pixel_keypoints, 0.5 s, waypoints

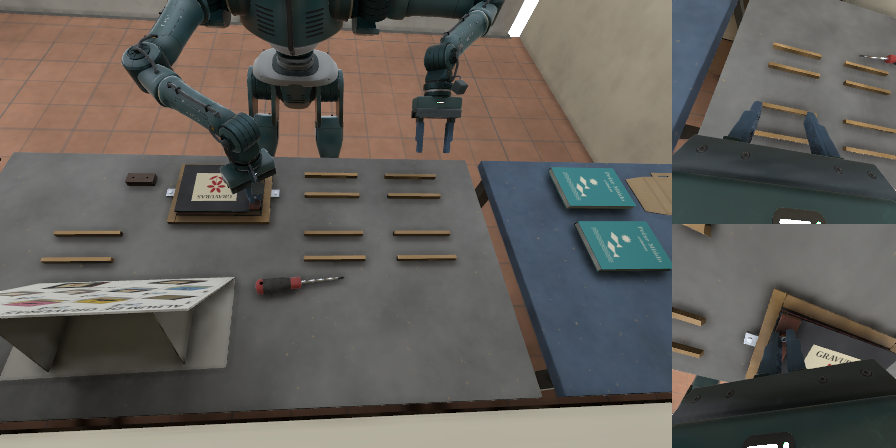R -203 -70 805, -8 51 85, -80 48 -37, 8. L 247 -193 822, -1 97 24, -100 1 -7, 60. Base. Camera 1583, 7 -52 -85

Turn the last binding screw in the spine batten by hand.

R411409502422459493415455510 L599311500 B500500500
